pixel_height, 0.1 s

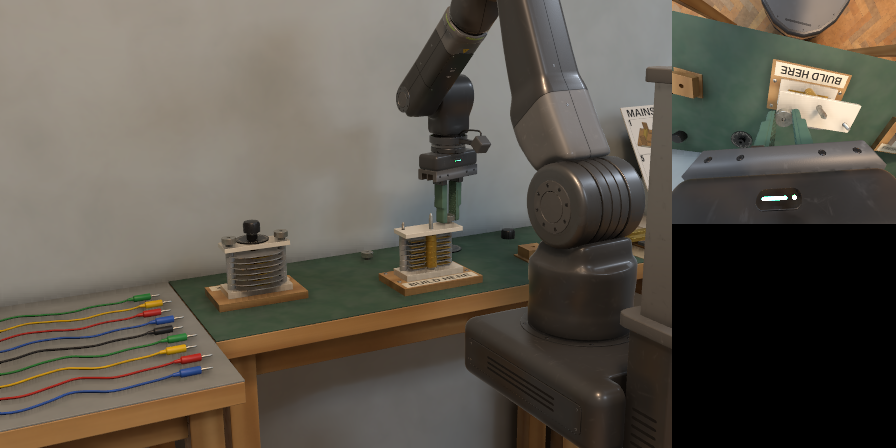R 200 374 1516, 0 100 0, -77 0 -64, 22. Base. Camera 494, -1 25 97, 100 3 0

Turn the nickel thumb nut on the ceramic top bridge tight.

R447214119500499500513 B500500500
